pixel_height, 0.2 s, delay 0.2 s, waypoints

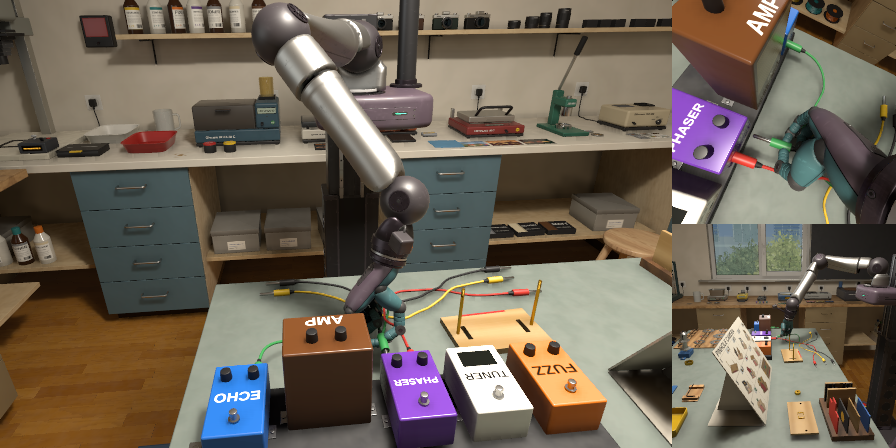R 73 464 553, 37 89 -26, -93 37 -3, 0, tips 17 36 105, 18 57 108, 7 45 63, -11 42 56, -22 41 51. Base. Camera 499, -1 41 91, 100 1 0

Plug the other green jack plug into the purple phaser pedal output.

R384345037500499500499t504524484i505476482r501500500l500500500 B499500500
